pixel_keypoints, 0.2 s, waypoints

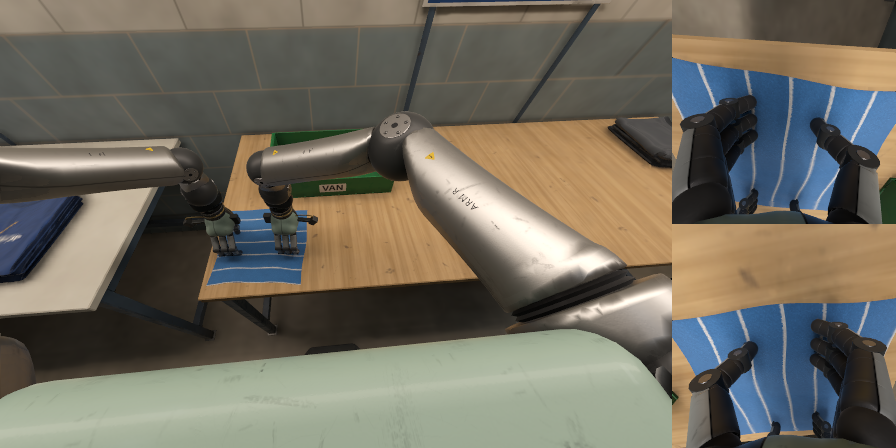R -147 51 736, 0 58 81, -2 81 -58, 61, tips 0 -40 145, 23 39 147, 0 39 146, -23 39 146. L -333 56 733, -1 59 81, -6 -81 59, 62, tips 0 40 145, 23 -39 146, 0 -39 146, -23 -39 146. Base. Head -5 55. Camera 656, 0 -57 -82

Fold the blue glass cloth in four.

R448491508456509503454537511t500502500i500498500m500499500r500499500 L384493507401512503397539511t500498500i500501500m500501500r500501500 B500500500 E500497
